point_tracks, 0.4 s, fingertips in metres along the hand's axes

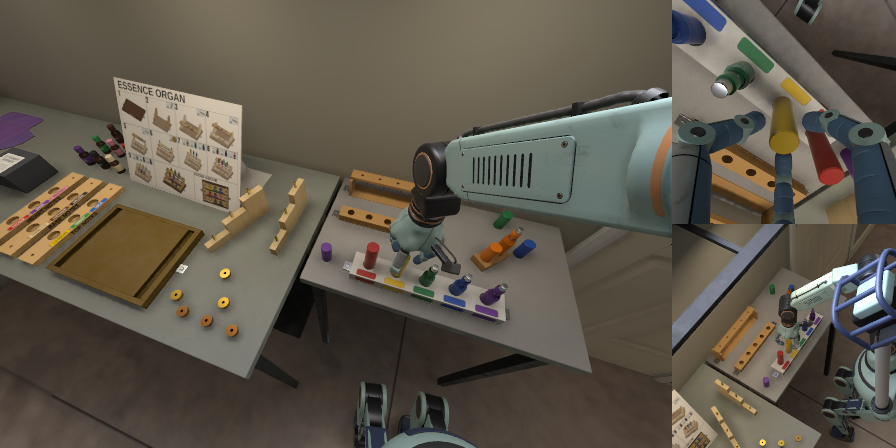R 147 73 547, -2 60 80, -99 -10 5, 41, tips 0 -28 146, 24 14 146, -25 14 146. Base. Camera 594, 0 -59 -81
0: (419.0, 224.0, 0.451)
1: (417.1, 258.4, 0.546)
2: (388.9, 255.4, 0.549)
3 thumb: (0.000, -0.028, 0.146)
4 index: (0.024, 0.014, 0.146)
5 middle: (-0.025, 0.014, 0.146)
base: (0.000, 0.000, 0.000)

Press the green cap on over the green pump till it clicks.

0: (425.3, 213.7, 0.431)
1: (422.2, 251.3, 0.526)
2: (392.9, 248.2, 0.528)
4 index: (0.024, 0.014, 0.147)
5 middle: (-0.025, 0.014, 0.147)
